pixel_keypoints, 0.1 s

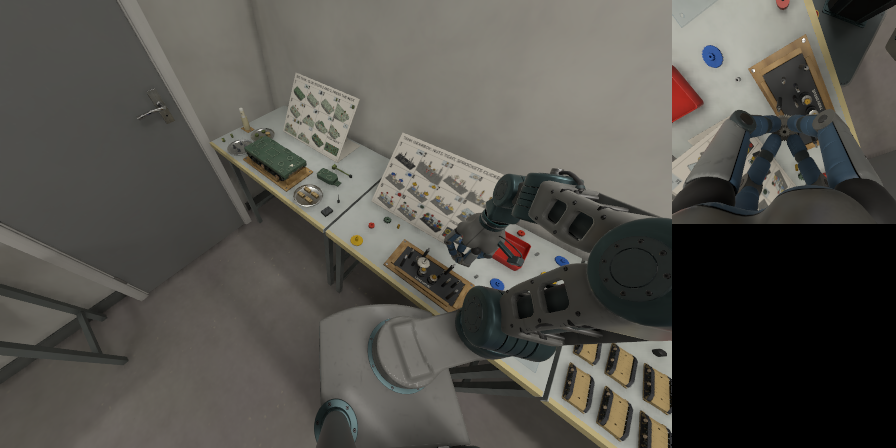R 373 88 667, 0 58 82, -91 -34 24, 19, tips 0 -18 158, 19 0 158, 0 19 158, -18 0 158. Base. Camera 756, 0 -58 -82

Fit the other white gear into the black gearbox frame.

R634526532619558531611554525t500510495i486500493m500486493r513500494 B500500500
